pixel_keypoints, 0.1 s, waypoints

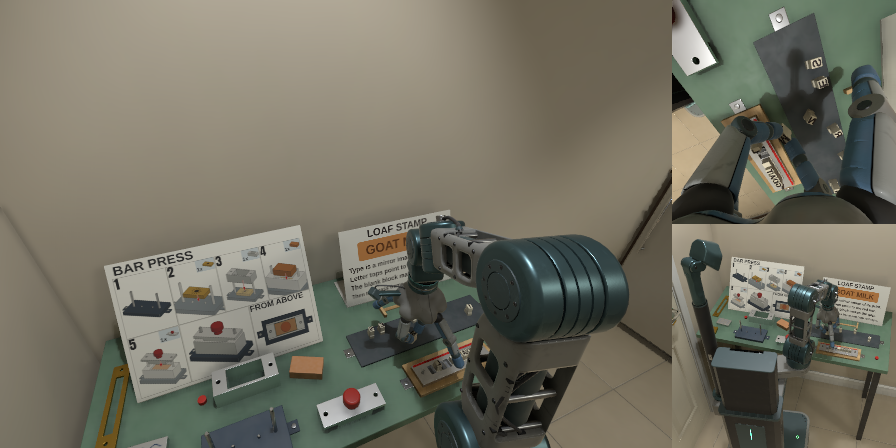R 182 253 753, 4 81 58, 72 -43 55, 11, tips 0 -16 157, 112 0 148, 0 15 158, -112 0 148. Base. Camera 1474, 0 -85 -53

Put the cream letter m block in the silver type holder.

R602624464595678474594667472t500503499i500500500m500495497r500500500 B500500500
